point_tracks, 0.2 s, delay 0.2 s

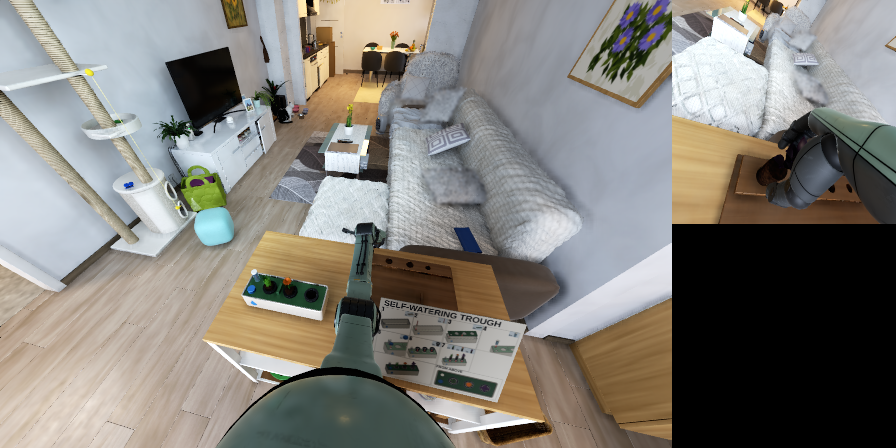R 164 116 1071, 0 72 70, 56 -58 59, 58, tips 19 18 149, 31 95 150, 8 95 150, -13 48 79. Base. Camera 930, 0 -71 -70
0: (372.2, 229.9, 0.988)
1: (365.3, 252.6, 1.048)
2: (373.0, 242.2, 1.094)
3: (0.019, 0.018, 0.149)
4: (0.031, 0.095, 0.150)
5: (0.008, 0.095, 0.150)
6: (-0.013, 0.048, 0.079)
base: (0.000, 0.000, 0.000)

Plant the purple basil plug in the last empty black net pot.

0: (372.0, 231.6, 0.995)
1: (365.1, 254.0, 1.056)
2: (372.8, 243.5, 1.102)
6: (-0.013, 0.049, 0.079)
base: (0.000, 0.000, 0.001)
